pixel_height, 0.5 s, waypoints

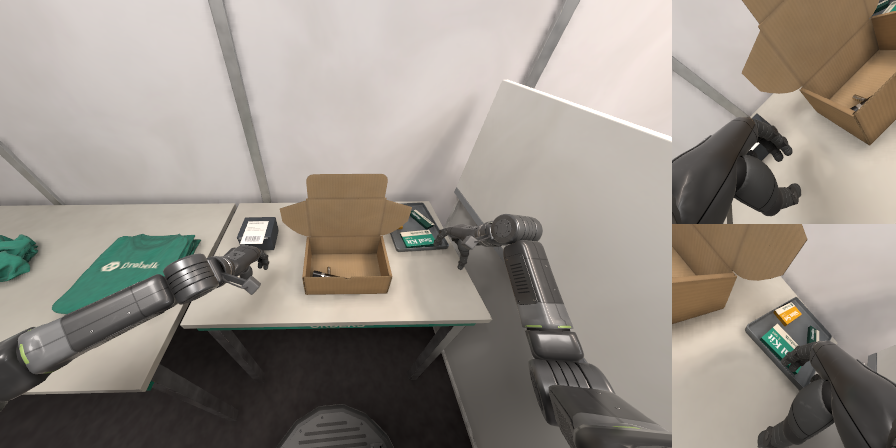R 359 550 458, 0 100 0, -33 0 94, 88, tips 15 -4 124, 23 98 126, 6 98 126, -10 40 66, -22 39 59. L -215 522 362, 4 98 17, -23 18 -96, 36, tips 15 -21 124, 24 -72 126, 6 -73 125, -10 -41 66, -21 -40 59. Base. Camera 644, 0 68 74, 100 0 0

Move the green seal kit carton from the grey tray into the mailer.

R448252094500500500499t500500500i500500500m500500500r500500499l500500500 L258273122499501500501t500500500i500500500m500500499r500500500l500500500 B564508498
